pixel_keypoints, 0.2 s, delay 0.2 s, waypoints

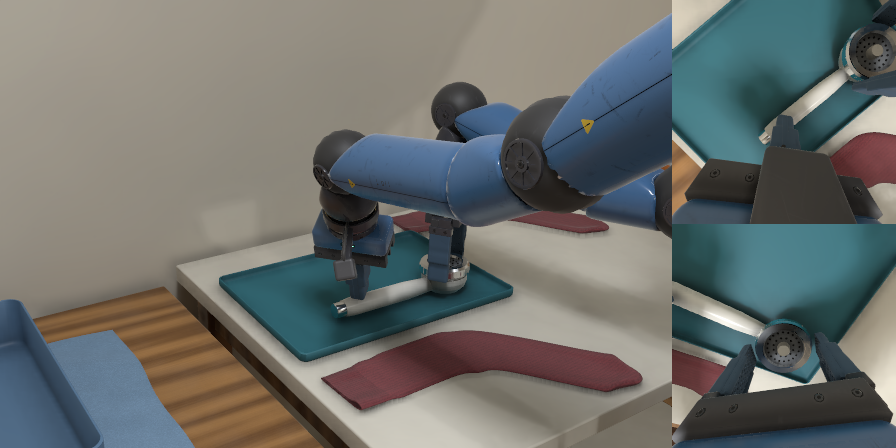R 160 52 1172, -2 92 39, 37 -35 86, 80. L 32 85 1098, 9 70 70, 96 14 -26, 0. Base. Camera 547, 2 -92 -39

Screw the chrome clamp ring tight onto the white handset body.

R614436500604574498611531502 L515505501531599500514595501 B500501500
